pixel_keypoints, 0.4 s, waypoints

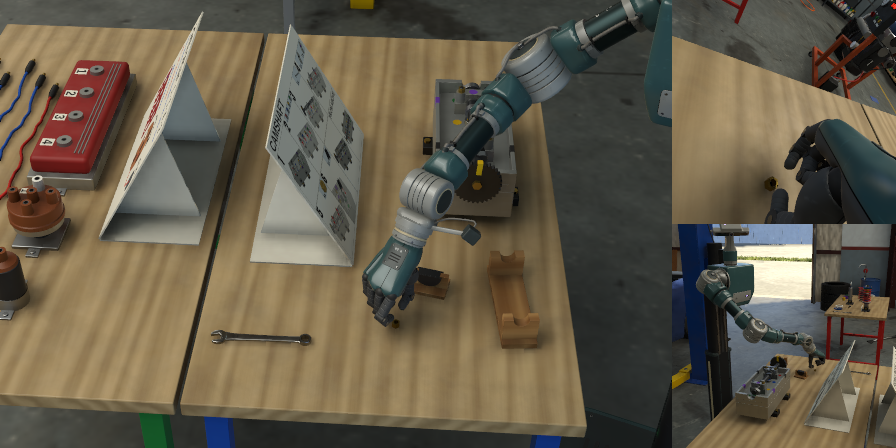R 102 158 1814, 0 76 65, -60 52 -61, 12, tips 17 28 107, 18 66 107, 7 44 74, -10 40 66, -22 39 60. Base. Camera 1308, 0 -77 -64

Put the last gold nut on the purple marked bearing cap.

R559578510561646509553660511t499500500i500500500m500500500r500500500l500500500 B500500500
